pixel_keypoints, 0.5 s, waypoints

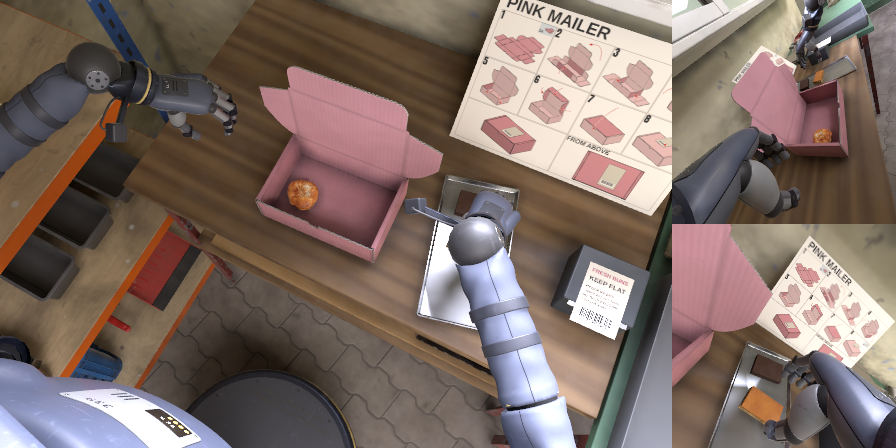R 242 8 925, 6 37 93, 53 -80 29, 63, tips 15 8 125, 21 86 126, 4 86 125, -13 86 122, -28 88 109. L -223 -166 935, 14 36 92, -98 21 6, 41, tips 15 -19 124, 21 -75 125, 4 -76 126, -12 -75 121, -27 -78 110. Base. Camera 981, -6 -37 -93

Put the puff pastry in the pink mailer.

R653464499627536498650476499t500500500i500500500m500500499r500500500l500500500 L348301500356365500392353500t500499500i500500500m500500500r500501500 B500500500
